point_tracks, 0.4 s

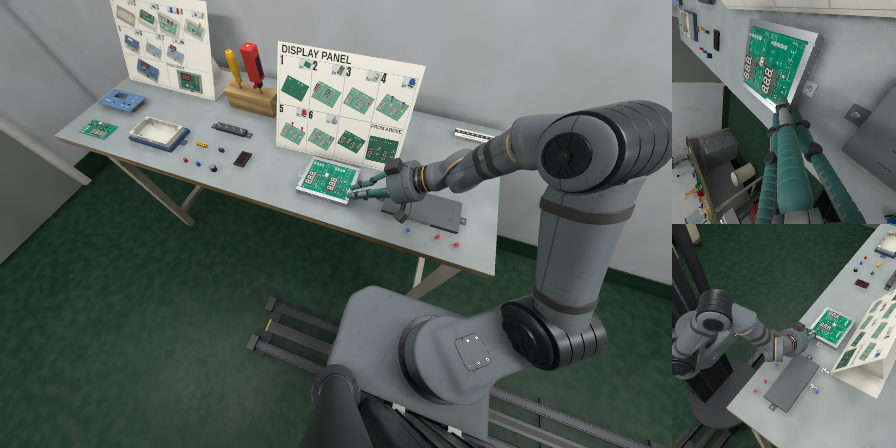R 54 -91 718, -72 7 69, 60 -45 66, 19. Base. Camera 635, 0 -47 -88
0: (388.9, 185.1, 0.635)
1: (349.8, 194.6, 0.705)
2: (356.9, 189.8, 0.731)
base: (0.000, 0.000, 0.000)

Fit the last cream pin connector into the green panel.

0: (388.5, 185.5, 0.636)
1: (349.8, 194.8, 0.707)
2: (356.2, 190.5, 0.730)
